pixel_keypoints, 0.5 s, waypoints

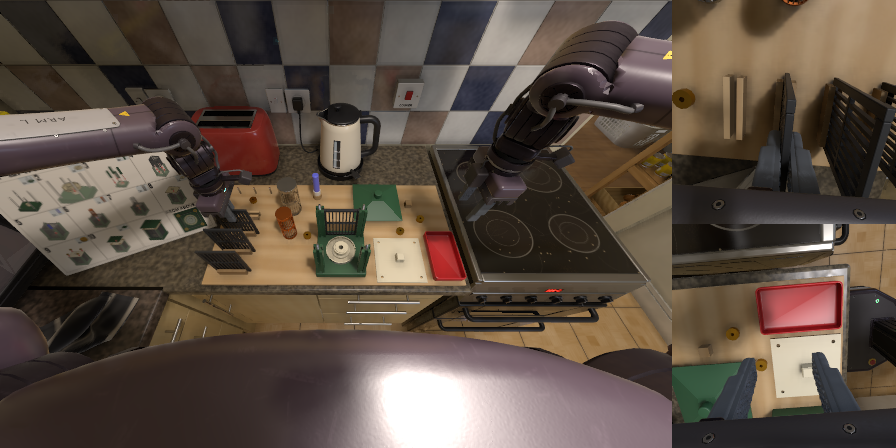R 301 -41 507, 0 54 84, 0 84 -54, 48. L -291 -23 627, 0 53 85, 0 85 -53, 5. Base. Head 0 57. Camera 628, 0 -54 -84

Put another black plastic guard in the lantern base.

R664411499626454499636490500 L374438480394487486395479480 B499500500 E501500
